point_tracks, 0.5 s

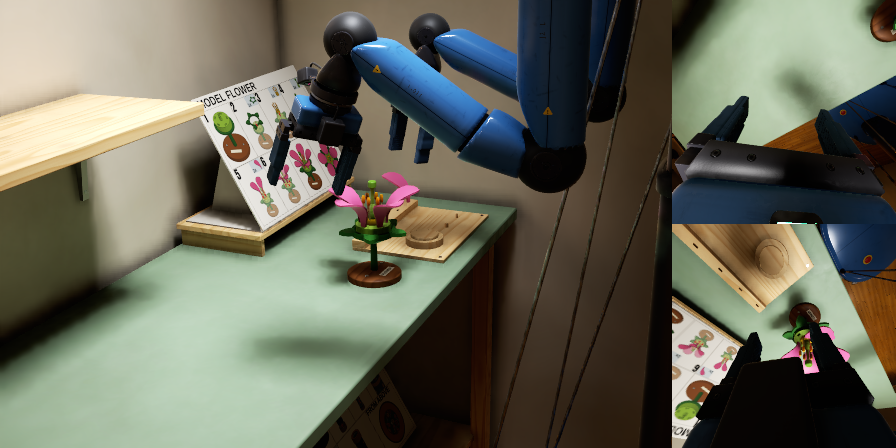R 139 -141 1704, -14 92 36, 55 38 -74, 70. L -44 -66 1335, -29 86 43, 92 13 36, 94. Base. Camera 665, -4 -94 -34
0: (418.7, 88.2, 1.660)
1: (393.6, 142.1, 1.737)
2: (422.4, 156.8, 1.670)
10: (328.2, 105.8, 1.284)
11: (340.5, 184.3, 1.355)
12: (269.6, 173.1, 1.314)
base: (0.000, 0.000, 0.000)

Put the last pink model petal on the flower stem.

0: (419.8, 84.4, 1.737)
1: (386.0, 134.7, 1.800)
2: (428.3, 147.0, 1.780)
10: (328.3, 105.8, 1.284)
11: (340.5, 184.3, 1.355)
12: (269.6, 173.1, 1.314)
